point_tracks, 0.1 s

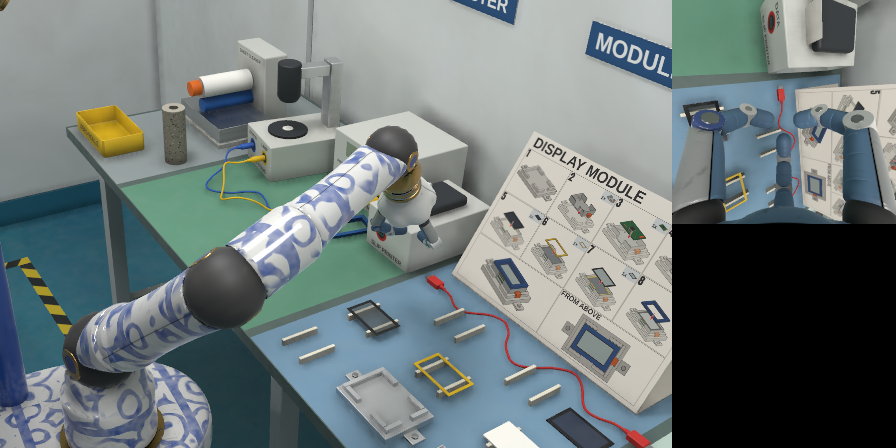R 133 8 1338, 22 43 87, 97 -19 -15, 24, tips 0 -20 133, 17 10 133, -17 10 133. Base. Camera 847, 6 -85 -52
0: (404.1, 194.8, 1.233)
1: (401.6, 230.5, 1.341)
2: (427.5, 225.6, 1.335)
3: (0.000, -0.020, 0.133)
4: (0.017, 0.010, 0.133)
5: (-0.017, 0.010, 0.133)
base: (0.000, 0.000, 0.000)

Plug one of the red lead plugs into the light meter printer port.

0: (411.9, 199.5, 1.237)
1: (405.5, 234.4, 1.345)
2: (431.5, 228.4, 1.342)
5: (-0.018, 0.010, 0.133)
